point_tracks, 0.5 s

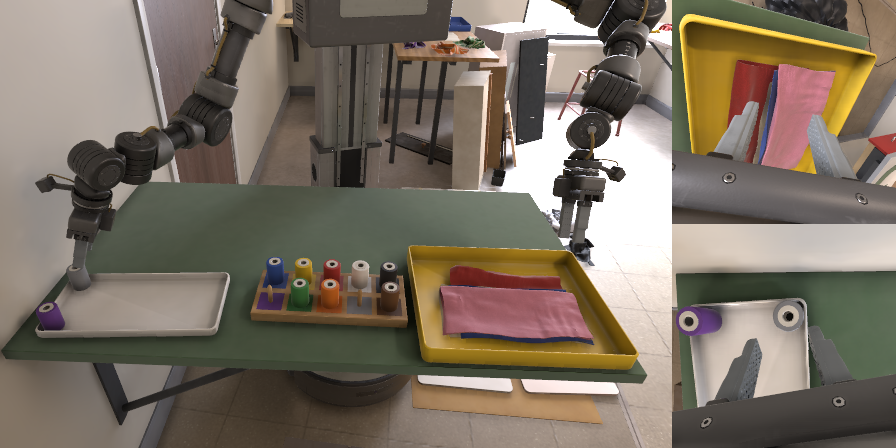R -518 60 920, -38 80 46, -19 -55 81, 47. L 485 22 927, -9 99 13, -3 13 -99, 50. Base. Camera 664, 1 -83 -55
0: (89.5, 203.9, 0.865)
1: (77.4, 262.4, 0.893)
2: (86.2, 242.5, 0.948)
10: (579.5, 175.4, 0.911)
11: (578.7, 236.3, 0.892)
12: (562.3, 231.1, 0.961)
base: (0.000, 0.000, 0.000)

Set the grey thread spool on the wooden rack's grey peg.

0: (75.5, 209.7, 0.871)
1: (63.0, 266.9, 0.900)
2: (74.4, 246.7, 0.955)
10: (579.6, 175.5, 0.911)
11: (578.8, 236.4, 0.892)
12: (562.3, 231.2, 0.961)
